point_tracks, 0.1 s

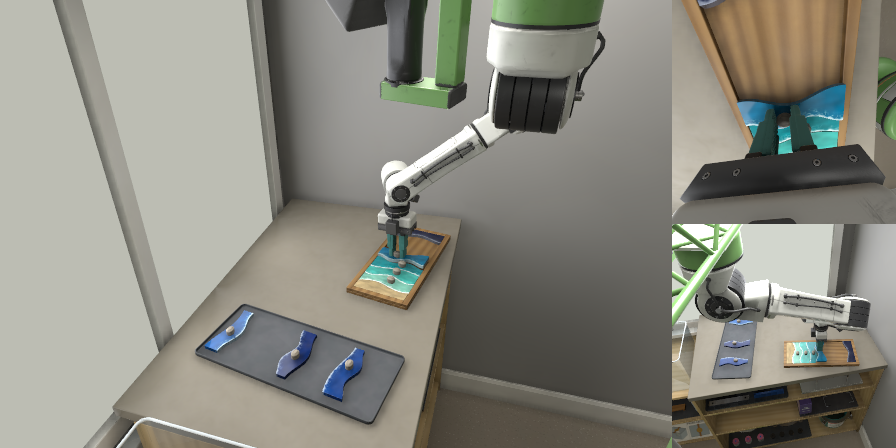R 173 77 1368, 8 88 47, 88 16 -44, 21. Base. Camera 802, -4 -86 -50
0: (396.1, 212.4, 1.311)
1: (390.2, 249.1, 1.377)
2: (403.7, 251.8, 1.359)
base: (0.000, 0.000, 0.000)

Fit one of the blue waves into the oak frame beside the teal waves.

0: (397.0, 214.2, 1.311)
1: (391.5, 250.7, 1.376)
2: (402.1, 253.1, 1.363)
